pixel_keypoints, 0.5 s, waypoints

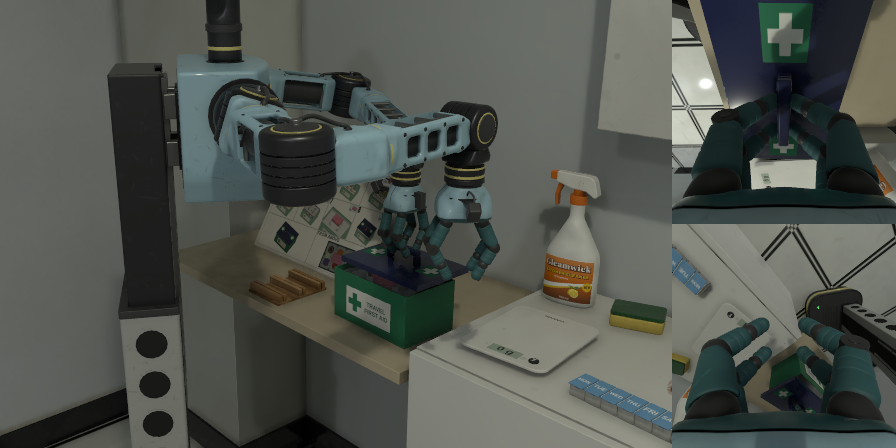R 190 67 1153, 0 95 30, -100 1 -3, 29, tips 19 -23 131, 19 23 131, -19 23 131, -19 -23 131. L 137 48 1505, 0 95 30, 76 -20 62, 7, tips 19 11 130, 19 -12 131, -19 -12 130, -19 11 130. Base. Camera 669, 0 -95 -31

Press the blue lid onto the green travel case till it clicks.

R625451500638563500604563500i500500500m500500500r500500500 L558460501560544500553547502t500473482i500542467m500540468r500459468 B500500500
